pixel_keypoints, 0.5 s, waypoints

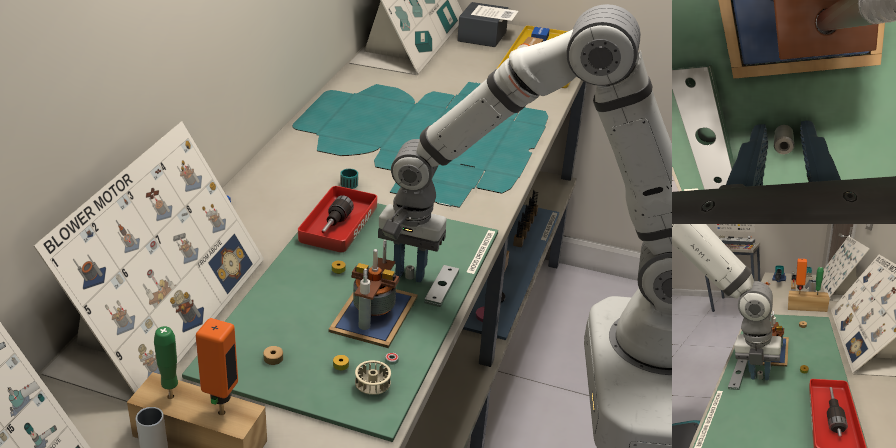R 134 86 1759, 0 83 55, -92 -22 33, 28. Camera 1067, 0 -83 -55

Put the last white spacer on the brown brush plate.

R575487500578571503567568497
